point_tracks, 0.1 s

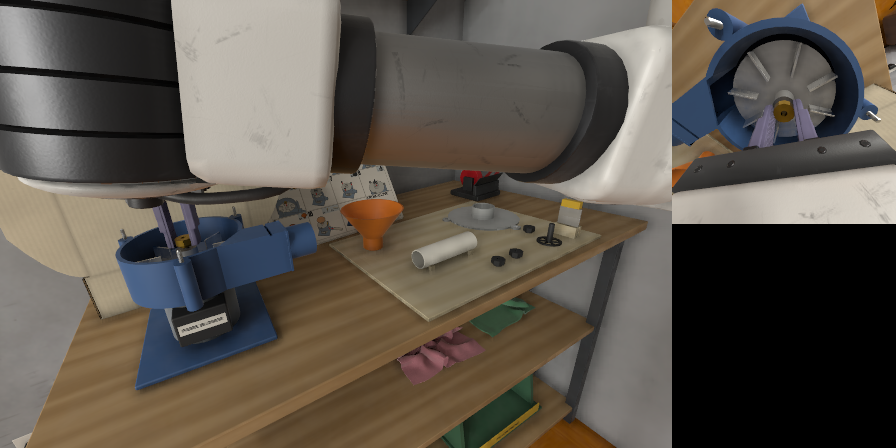R -250 23 503, 9 93 36, -99 12 -7, 26. Base. Camera 362, -9 -93 -36
0: (160.9, 164.1, 0.460)
1: (197.0, 235.4, 0.504)
2: (168.1, 239.0, 0.501)
base: (0.000, 0.000, 0.000)

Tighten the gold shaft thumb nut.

0: (161.7, 164.7, 0.460)
1: (188.6, 237.7, 0.501)
2: (177.7, 237.8, 0.505)
